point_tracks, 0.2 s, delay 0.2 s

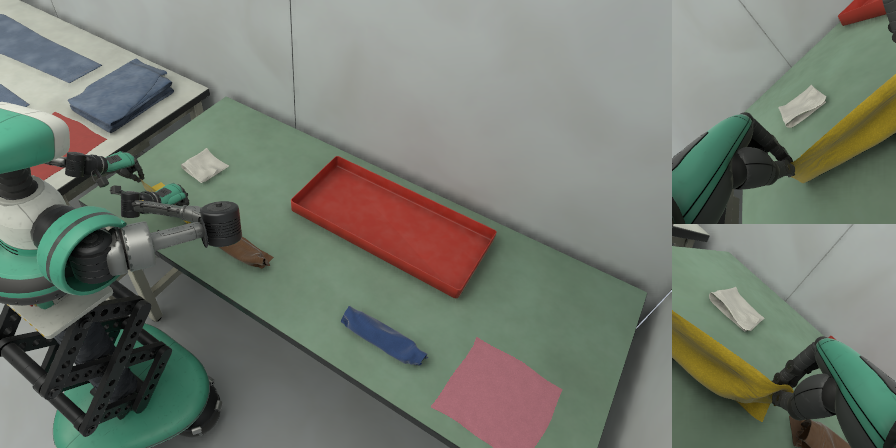R -495 -57 1619, 17 44 88, 53 -80 30, 0, tips 14 39 125, 25 49 125, 7 51 127, -10 43 56, -22 42 51. L -658 -152 1697, 18 46 87, -68 70 -23, 0, tips 15 -44 125, 16 -56 127, 6 -45 63, -10 -43 56, -22 -42 51. Base. Camera 1274, 3 -65 -76
0: (161.8, 185.9, 1.513)
1: (177.5, 207.5, 1.616)
2: (181.4, 202.5, 1.622)
3: (0.014, 0.039, 0.125)
4: (0.025, 0.049, 0.125)
5: (0.007, 0.051, 0.127)
6: (-0.010, 0.043, 0.056)
7: (-0.022, 0.042, 0.051)
10: (118.0, 156.9, 1.593)
11: (135.4, 179.5, 1.695)
12: (140.0, 175.4, 1.699)
13: (0.015, -0.044, 0.125)
14: (0.016, -0.056, 0.127)
15: (0.006, -0.045, 0.063)
16: (-0.010, -0.043, 0.056)
17: (-0.022, -0.042, 0.051)
base: (0.000, 0.000, 0.000)

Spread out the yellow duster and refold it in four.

0: (159.0, 193.9, 1.519)
1: (175.2, 214.4, 1.623)
2: (179.0, 209.4, 1.629)
3: (0.021, 0.080, 0.103)
4: (0.017, 0.029, 0.115)
5: (0.004, 0.031, 0.114)
10: (115.0, 164.9, 1.599)
11: (133.3, 186.2, 1.702)
12: (137.8, 182.1, 1.707)
13: (0.021, -0.086, 0.102)
14: (0.025, -0.014, 0.102)
16: (-0.010, -0.043, 0.055)
17: (-0.021, -0.041, 0.051)
